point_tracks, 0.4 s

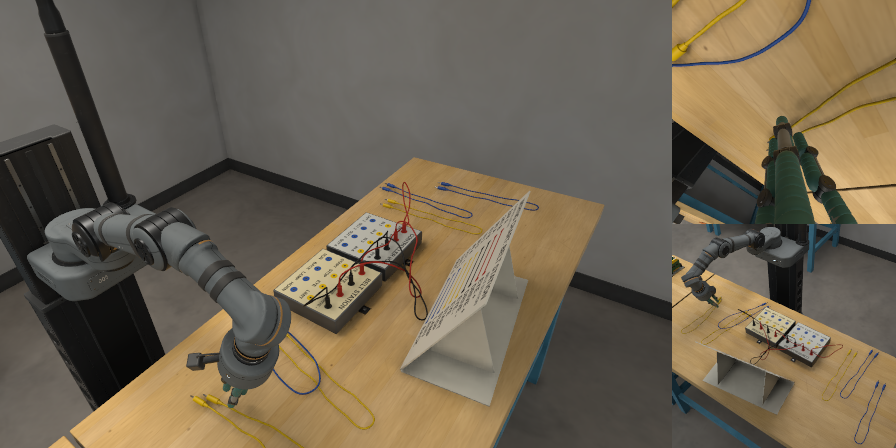R -204 339 923, -30 64 70, 78 59 -20, 24. Base. Camera 832, -5 -83 -56
0: (242.9, 366.1, 0.838)
1: (225.5, 384.3, 0.927)
2: (241.6, 398.7, 0.918)
base: (0.000, 0.000, 0.000)

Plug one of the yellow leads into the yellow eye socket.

0: (241.0, 374.9, 0.854)
1: (219.5, 391.2, 0.940)
2: (236.2, 404.7, 0.935)
